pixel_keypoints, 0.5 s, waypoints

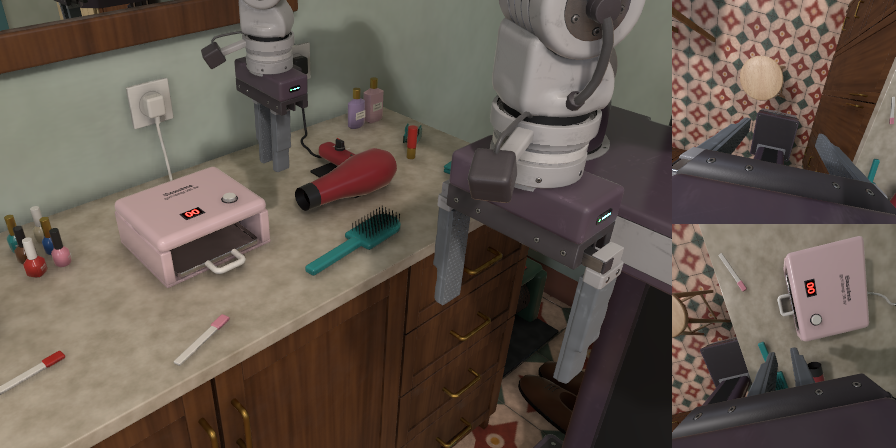R -94 -100 940, -2 82 58, -65 -45 62, 24. L 139 81 512, 0 84 54, -65 -41 64, 110. Camera 1414, 0 -84 -54

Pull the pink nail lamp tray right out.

R391394500403507503387486502 L690459499607589500736711500
